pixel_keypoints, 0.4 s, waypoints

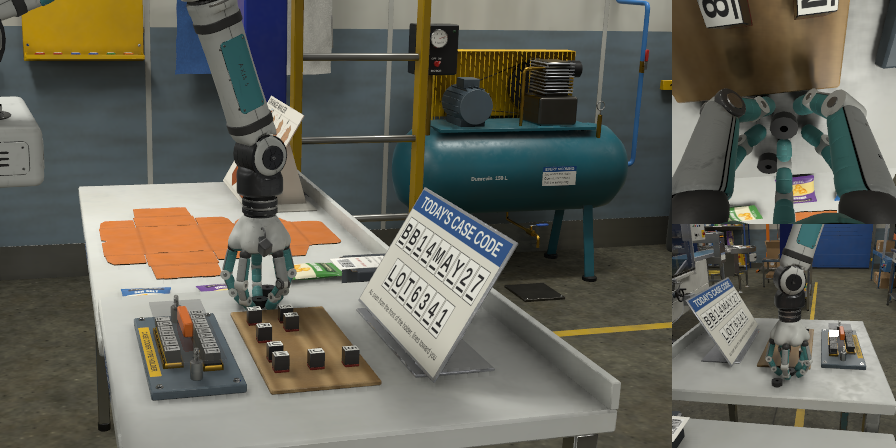R -132 128 1736, -2 97 25, -71 -19 68, 41, tips 0 -28 147, 27 -9 146, 16 23 147, -17 23 146, -27 -9 147. Base. Camera 563, 2 -97 -25

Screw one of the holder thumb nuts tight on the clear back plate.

R423509500433614502413604498t500506500i495501500m497496500r503496500l505502500 B500500500
